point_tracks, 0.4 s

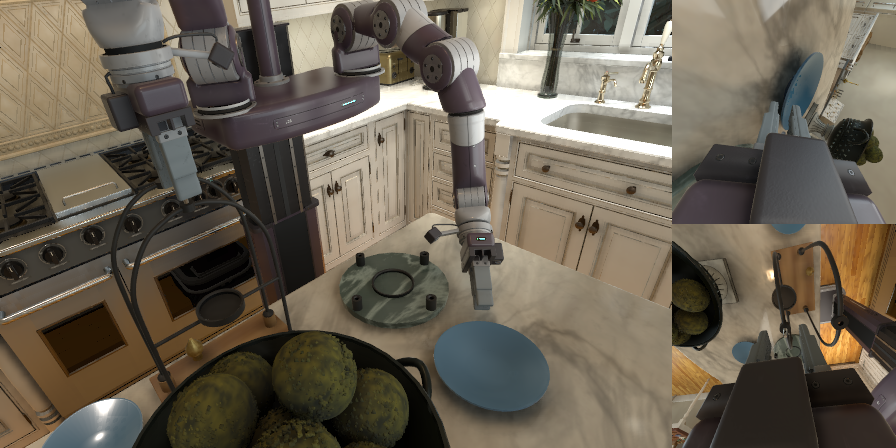R -194 -52 490, 10 85 51, -64 -34 69, 42. L 277 146 747, -4 90 -44, -13 -44 -89, 18. Base. Camera 587, -10 -85 -51
0: (144.4, 79.8, 0.428)
1: (187.9, 187.6, 0.469)
2: (169.2, 174.3, 0.511)
10: (474.7, 241.9, 0.799)
11: (484.1, 297.9, 0.730)
12: (480.0, 303.2, 0.764)
base: (0.000, 0.000, 0.000)

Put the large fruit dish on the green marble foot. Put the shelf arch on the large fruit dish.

0: (151.4, 101.4, 0.440)
1: (193.3, 204.5, 0.482)
2: (174.5, 189.7, 0.524)
10: (475.1, 255.4, 0.805)
11: (482.1, 307.8, 0.724)
12: (479.0, 315.5, 0.755)
